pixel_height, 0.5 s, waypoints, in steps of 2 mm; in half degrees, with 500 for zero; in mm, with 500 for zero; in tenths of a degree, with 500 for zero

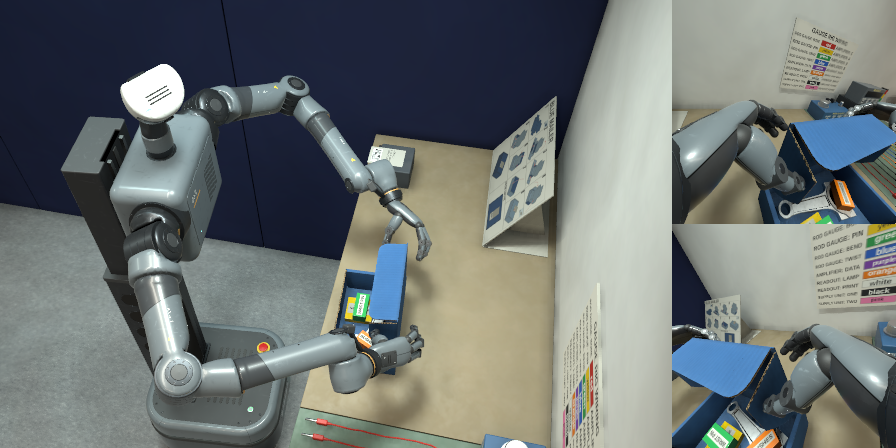R 109 1409 830, 6 62 78, 100 -6 -3, 72, tips 17 3 124, 28 91 125, 6 91 125, -17 91 121. L 144 1405 1072, -20 62 -76, -95 6 30, 74, tips 17 -1 124, 28 -91 125, 6 -92 125, -17 -91 121. Base. Camera 2406, -2 77 64, 100 2 0

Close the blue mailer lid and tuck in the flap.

R394332499500496500500t500501500i500500500m500499500r500500500 L402251501500504500499t501499500i500500500m500500500r500500500 B500500500
